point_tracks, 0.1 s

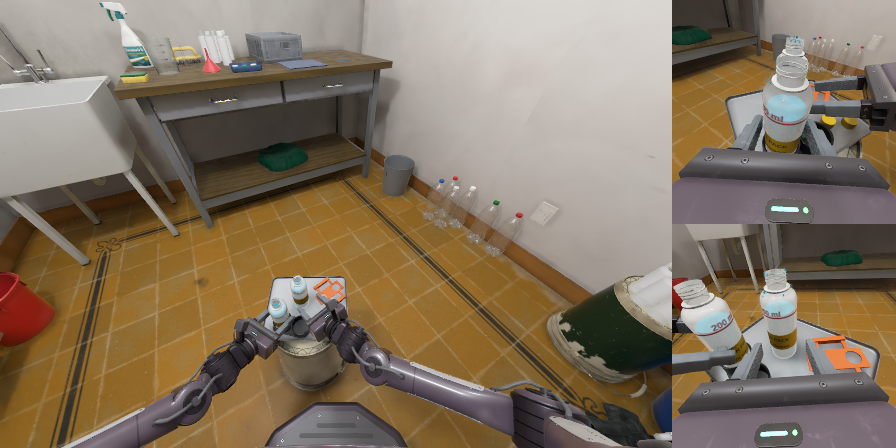R -82 256 718, -60 -20 78, 76 -45 47, 61. L -172 283 692, 45 -28 85, 87 34 -36, 61. Base. Camera 1149, 0 -72 -69
0: (331.5, 323.5, 0.625)
1: (299.0, 310.9, 0.699)
2: (319.6, 295.1, 0.737)
10: (249.3, 342.9, 0.591)
11: (289.9, 320.8, 0.678)
12: (269.5, 308.3, 0.707)
base: (0.000, 0.000, 0.000)

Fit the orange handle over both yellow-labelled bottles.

0: (331.4, 323.5, 0.625)
1: (298.9, 310.9, 0.699)
2: (319.6, 295.1, 0.737)
10: (242.8, 350.6, 0.576)
11: (283.9, 326.7, 0.666)
12: (265.6, 315.0, 0.691)
